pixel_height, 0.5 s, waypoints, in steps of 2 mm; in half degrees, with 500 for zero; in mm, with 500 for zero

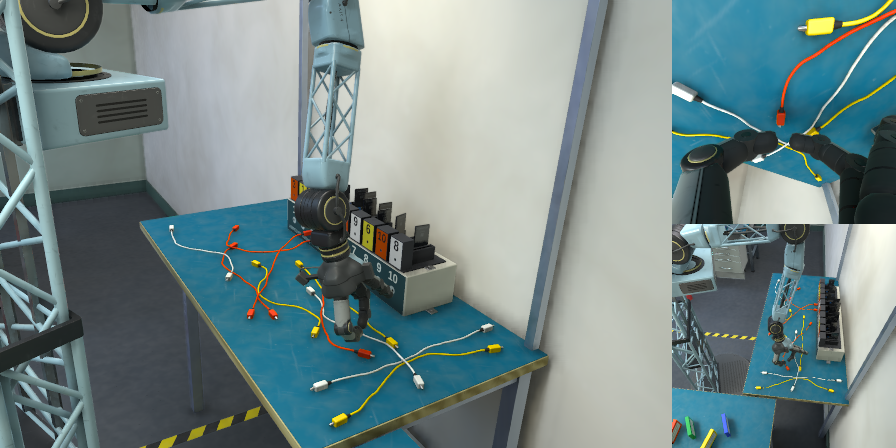R 74 632 1000, 32 95 -3, 34 -8 94, 13, tips 0 -19 157, 30 123 159, 0 17 160, -30 125 157. Camera 1493, 1 37 93, 100 -4 0

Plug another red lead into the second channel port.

R359335423499533500501t500501501i500502498m500500500r500499500
